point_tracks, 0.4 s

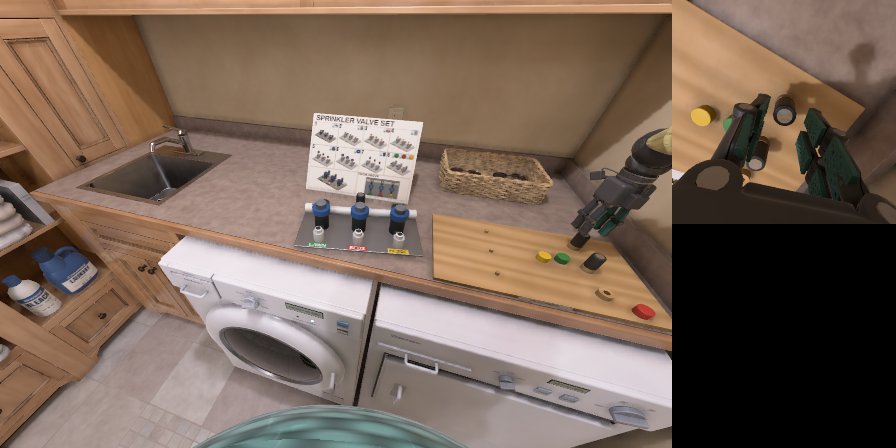R 733 5 702, -1 76 65, 100 5 -5, 43. Base. Camera 558, 0 -76 -65
0: (623.2, 189.1, 0.624)
1: (579.6, 224.3, 0.703)
2: (602.7, 225.4, 0.700)
base: (0.000, 0.000, 0.000)

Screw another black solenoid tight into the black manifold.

0: (618.5, 194.0, 0.635)
1: (576.1, 228.1, 0.714)
2: (598.8, 229.2, 0.711)
